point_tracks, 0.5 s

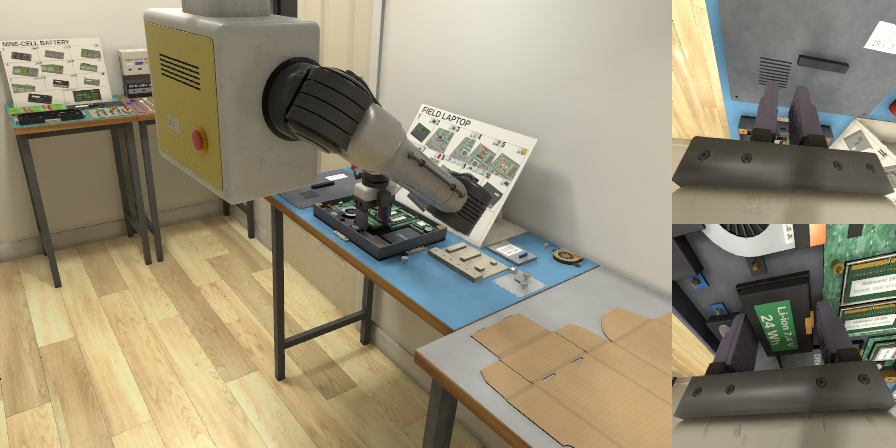R 97 -11 1370, -3 89 45, 83 -22 50, 60. L -94 -213 1572, -3 90 44, 83 -22 51, 15. Base. Camera 624, 3 -90 -44
0: (374.9, 176.1, 1.316)
1: (359.5, 222.3, 1.350)
2: (383.9, 215.6, 1.390)
10: (304.0, 112.6, 1.520)
11: (308.8, 151.3, 1.581)
12: (298.8, 153.1, 1.564)
base: (0.000, 0.000, 0.000)

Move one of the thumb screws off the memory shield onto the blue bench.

0: (375.5, 164.0, 1.301)
1: (360.6, 210.7, 1.336)
2: (383.6, 204.7, 1.373)
10: (304.0, 112.6, 1.520)
11: (308.8, 151.3, 1.581)
12: (298.8, 153.1, 1.563)
